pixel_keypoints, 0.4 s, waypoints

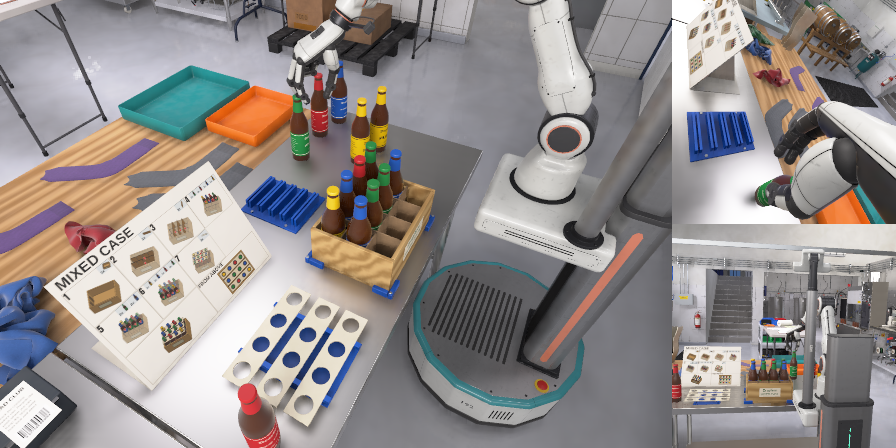R -57 -375 1190, 0 71 71, -96 20 -20, 41, tips 21 35 176, 34 98 178, 9 97 178, -14 57 94, -31 56 85. Base. Camera 859, 0 -70 -71

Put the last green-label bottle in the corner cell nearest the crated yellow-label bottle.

R457230543467288540451292542t500500500i500500500m500500500r500500500l501500499 B500500500
